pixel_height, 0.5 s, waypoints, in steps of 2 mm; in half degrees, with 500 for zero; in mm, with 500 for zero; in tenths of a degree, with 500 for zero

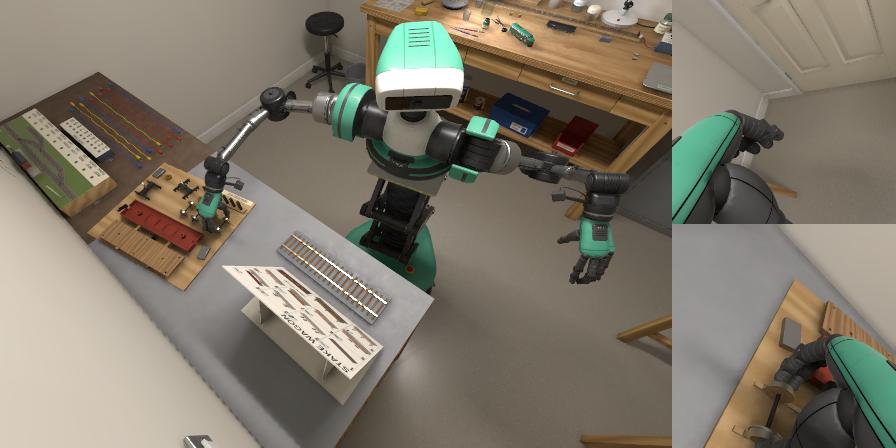R -477 943 635, 0 100 0, -48 -1 -88, 53, tips 15 10 125, 24 79 126, 6 79 126, -10 40 67, -21 39 60. L 584 797 384, 0 100 1, 6 -1 100, 96, tips 15 12 123, 21 -106 124, 4 -106 125, -13 -107 122, -28 -104 102. Base. Camera 1826, -5 84 55, 100 5 0

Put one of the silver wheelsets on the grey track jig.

R220221449500500500483t501519498i499490499m500490497r500500495l501500496 L567259515 B500500500
